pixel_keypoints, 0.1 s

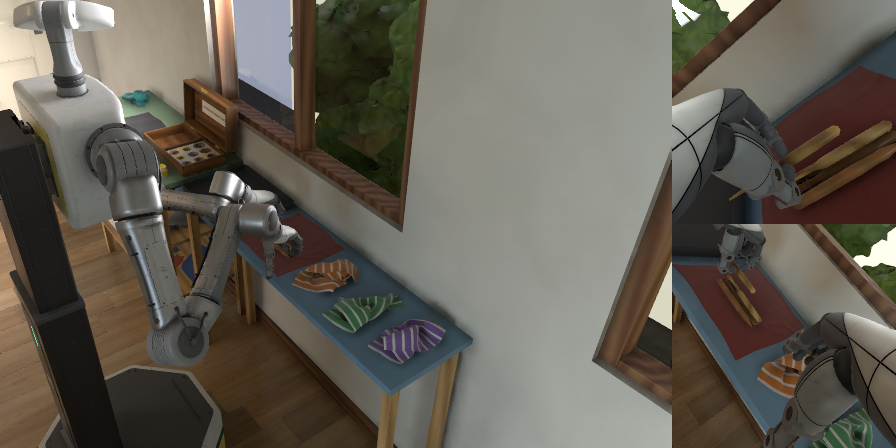R -156 102 1641, -3 83 56, 45 -49 75, 104, tips 9 -10 133, 25 112 135, 6 113 135, -11 113 131. L -203 0 1918, 12 76 64, -79 46 -40, 2, tips 18 -38 122, 19 -63 123, 7 -48 70, -11 -46 61. Base. Camera 1137, 3 -83 -56

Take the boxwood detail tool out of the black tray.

R441500500430573500454537500t500500500i500500500m500500500r500500500 L430463491437509492441506490t500497499i500504499m500500500r500500500
